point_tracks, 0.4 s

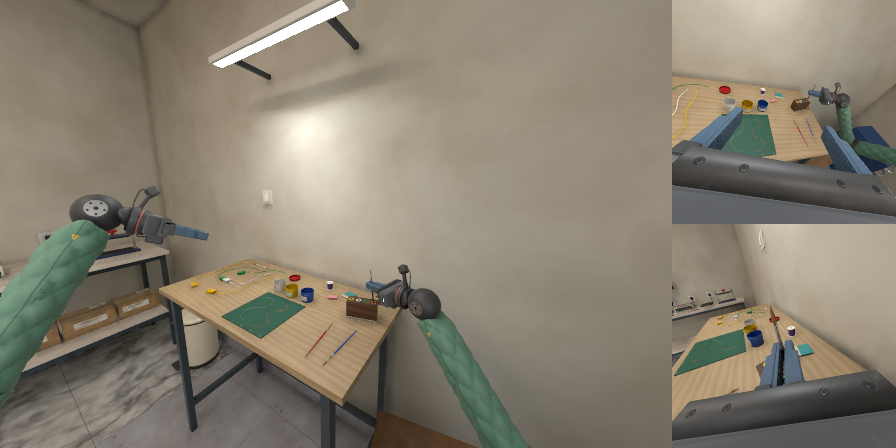R 124 218 800, -60 -5 80, 79 -17 59, 5. L -384 30 635, 77 26 58, 59 3 -81, 110. Camera 493, 0 -98 -19
0: (397.5, 293.9, 0.705)
1: (367.3, 285.1, 0.793)
2: (372.1, 282.8, 0.808)
10: (146.2, 222.3, 0.565)
11: (202.2, 235.0, 0.582)
12: (197.4, 232.1, 0.687)

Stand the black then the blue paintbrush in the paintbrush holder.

0: (397.7, 293.8, 0.704)
1: (367.9, 284.8, 0.793)
2: (371.8, 282.9, 0.805)
10: (146.2, 222.3, 0.565)
11: (202.1, 235.0, 0.582)
12: (197.3, 232.1, 0.687)
